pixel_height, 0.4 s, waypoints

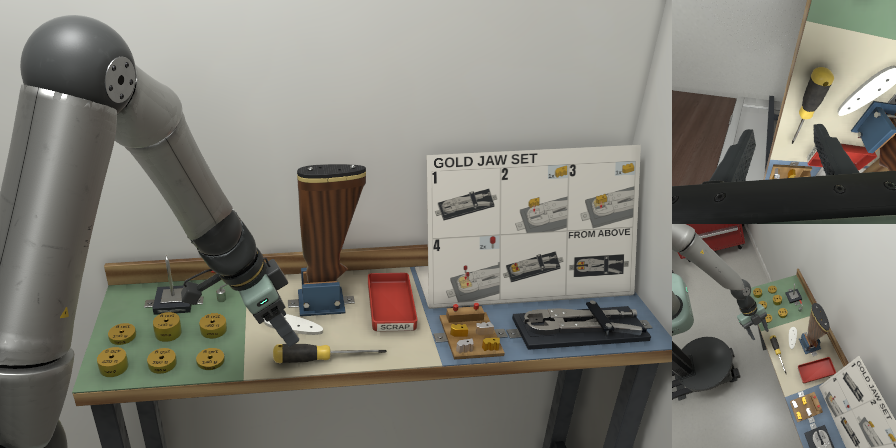R -91 690 843, 39 91 15, -36 0 93, 60. Camera 821, -1 51 86, 100 1 0

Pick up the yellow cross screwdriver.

R281333060503532488500
